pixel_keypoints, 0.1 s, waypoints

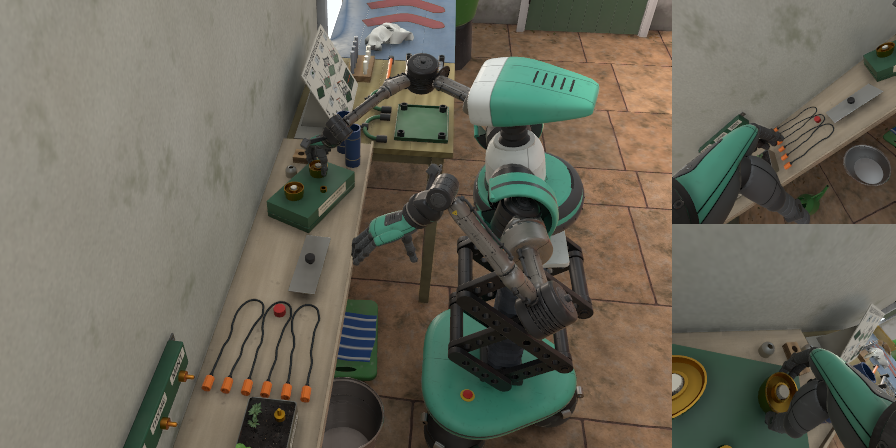R -56 -181 2059, 2 74 67, -52 -56 64, 52, tips 17 12 124, 23 79 125, 5 79 125, -10 43 56, -22 42 51. L 106 66 1401, 2 75 66, 99 8 -13, 96, tips 15 12 123, 21 -106 124, 4 -106 125, -13 -107 122, -28 -104 102. Base. Camera 1316, -2 -75 -66

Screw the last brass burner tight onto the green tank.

R480366501484421502479406499t501533493i499484497m501485496r500500500l501499501 L550481500576549500522541500 B500501500
